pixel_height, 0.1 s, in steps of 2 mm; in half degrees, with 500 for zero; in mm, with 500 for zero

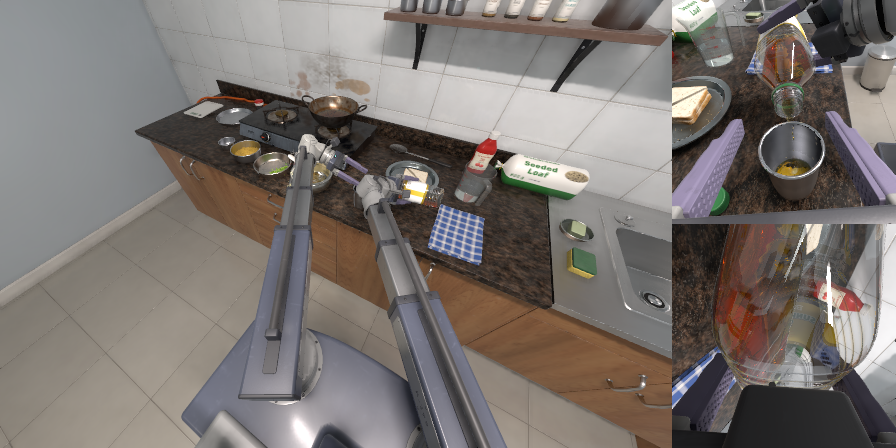R 285 565 638, 77 45 45, 21 -85 48, 74. L 100 554 702, 86 40 -30, -33 0 -94, 80. Camera 1564, 0 77 64, 100 0 0

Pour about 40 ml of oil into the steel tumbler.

R411190498501500502497 L361176505
